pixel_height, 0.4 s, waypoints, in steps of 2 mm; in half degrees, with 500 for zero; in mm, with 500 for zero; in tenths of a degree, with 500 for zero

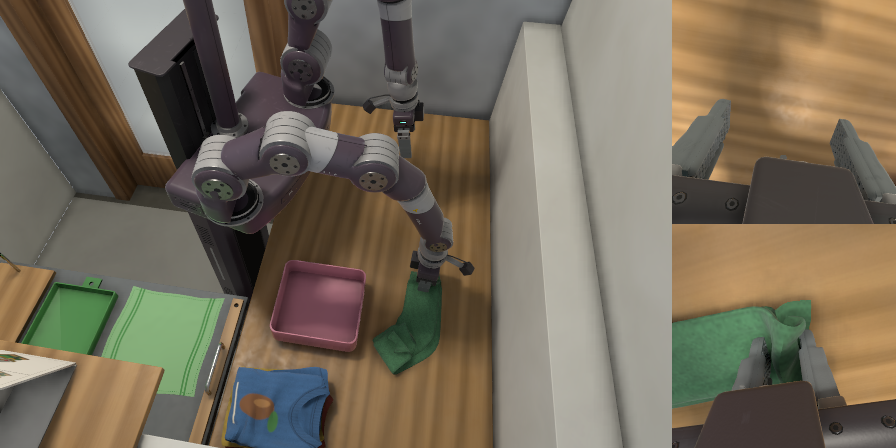R 221 1141 589, 1 100 -1, 25 1 97, 29. L 183 953 912, 18 98 -4, -18 -1 -98, 92. Base. Camera 1957, -1 83 56, 100 1 0

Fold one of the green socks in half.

R423282407501500500489 L407139502 B500500500
